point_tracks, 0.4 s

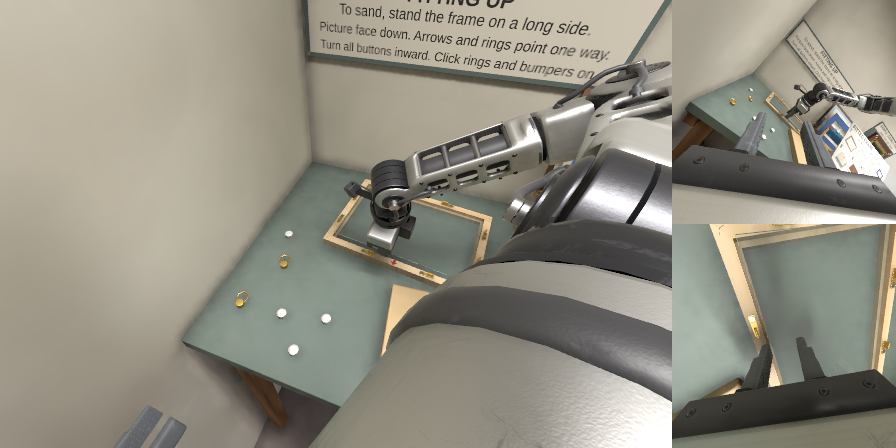R 113 41 650, 13 49 86, 43 -81 39, 35. L -191 218 327, 37 -67 65, 78 -16 -61, 49. Base. Head -47 46. Camera 538, 0 -70 -72
0: (389.1, 213.1, 0.546)
1: (382.9, 253.0, 0.639)
2: (392.2, 231.6, 0.660)
10: (48.0, 585.9, 0.250)
11: (171.8, 434.3, 0.306)
12: (145.1, 418.3, 0.348)
base: (0.000, 0.000, 0.000)
head: (-0.825, 0.801)

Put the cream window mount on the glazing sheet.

0: (389.4, 205.2, 0.512)
1: (382.7, 248.6, 0.604)
2: (392.6, 226.2, 0.626)
10: (48.0, 586.1, 0.250)
11: (171.8, 434.4, 0.306)
12: (145.0, 418.4, 0.348)
